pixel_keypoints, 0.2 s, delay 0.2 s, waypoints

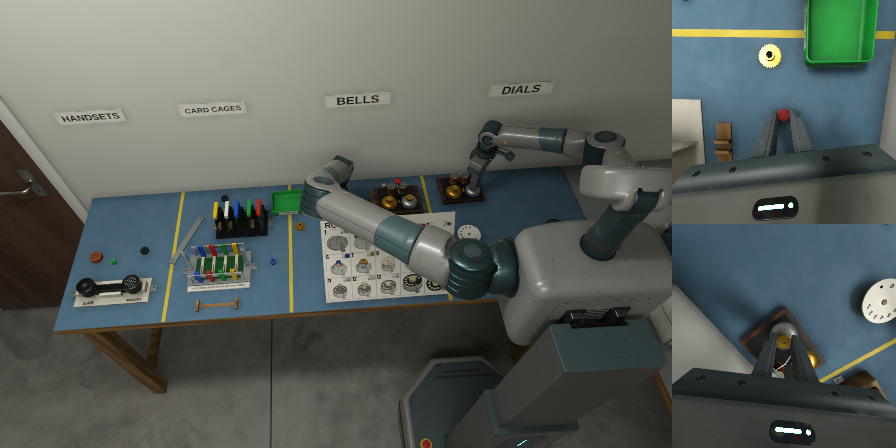R 527 -150 1756, 3 59 81, -64 63 -44, 25. L -30 -29 1746, -18 61 77, -24 -79 57, 21. Base. Camera 1421, -2 -58 -81

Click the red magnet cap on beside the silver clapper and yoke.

R644407501639440495634439507 L497457500490484497491490504 B500500500
